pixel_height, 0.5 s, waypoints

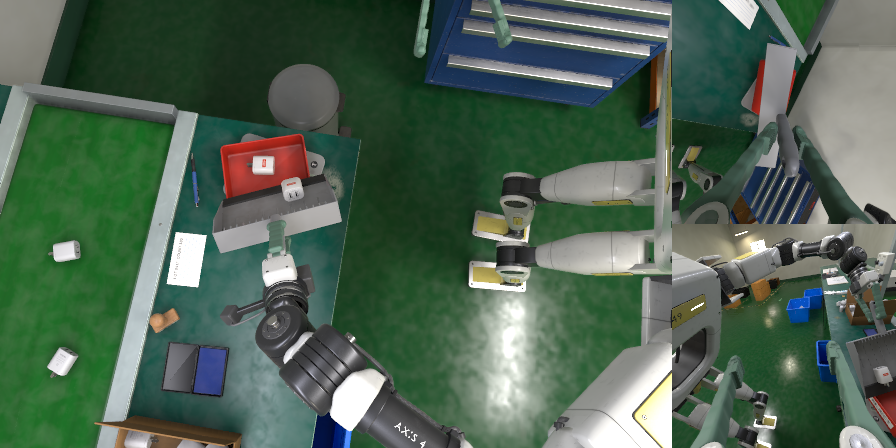R 207 710 444, 11 33 -94, -99 3 -11, 124. L -101 847 150, -16 69 71, -18 -72 67, 21. Camera 1157, 0 98 20, 100 0 0

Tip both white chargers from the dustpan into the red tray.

R462042450500500501500 L264189355469499493479
